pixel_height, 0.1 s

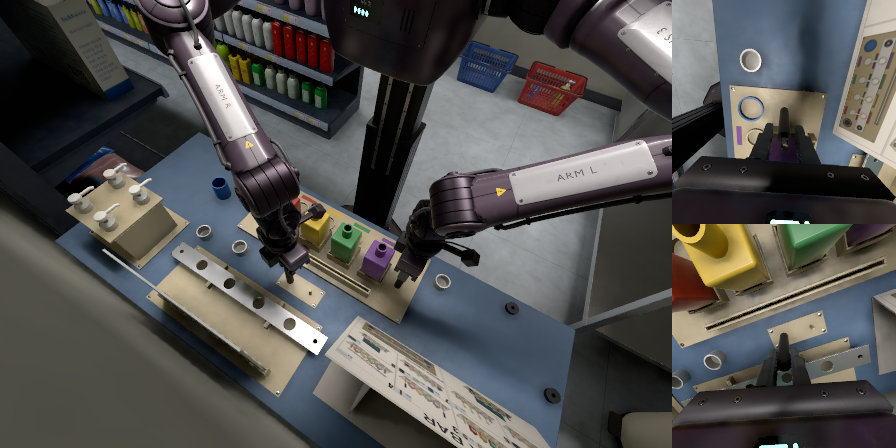R -82 630 286, 0 100 0, 69 0 -73, 16. L 188 623 279, 0 100 0, -53 0 -85, 30. Base. Camera 719, 4 84 54, 100 -4 0

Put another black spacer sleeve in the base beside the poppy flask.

R285259118500500500484 L409264123500500500500 B500500500
